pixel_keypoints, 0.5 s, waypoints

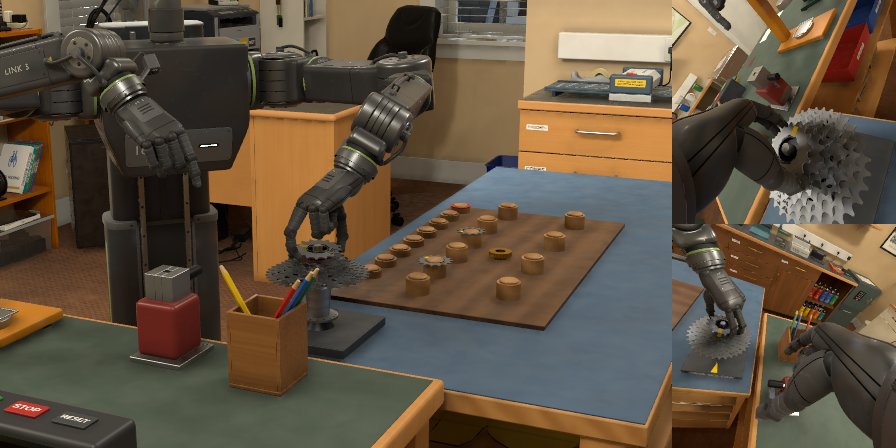R -217 -68 1455, 22 87 44, 68 19 -71, 48, tips 12 -2 105, 12 80 105, 5 37 62, -8 34 55, -18 32 50. L -25 35 1507, -1 97 23, 85 -11 51, 62, tips 12 -3 104, 20 -78 105, 5 -78 105, -8 -35 50, -18 -34 45. Base. Camera 557, -1 -97 -26

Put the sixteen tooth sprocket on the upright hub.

R317306500t500500500i500499500m500500500r500500500l500500499 L482395497507514498456524496t500501500i500499500m500498500r500500500l500500500 B500500500
